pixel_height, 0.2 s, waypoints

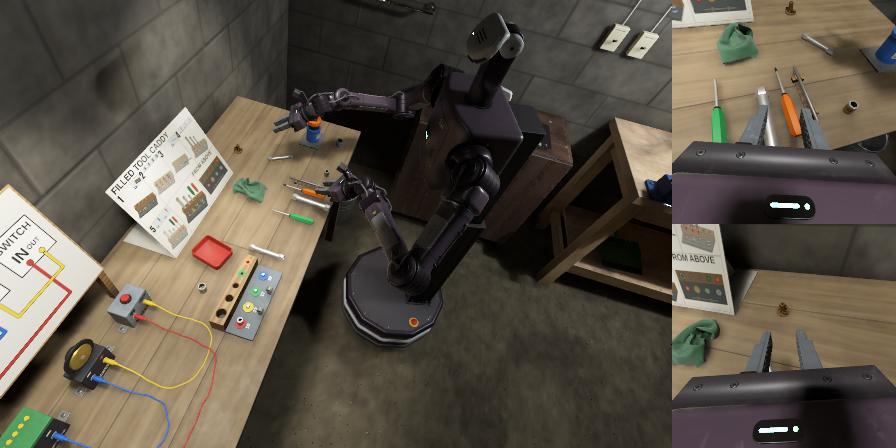R -113 959 1184, -83 56 -1, -1 1 100, 30. L 77 1004 922, -66 59 47, 58 0 82, 40. Base. Camera 1100, 10 79 60, 99 -13 0

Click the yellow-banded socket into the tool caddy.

R276125141500500500500 L327179088500508500500
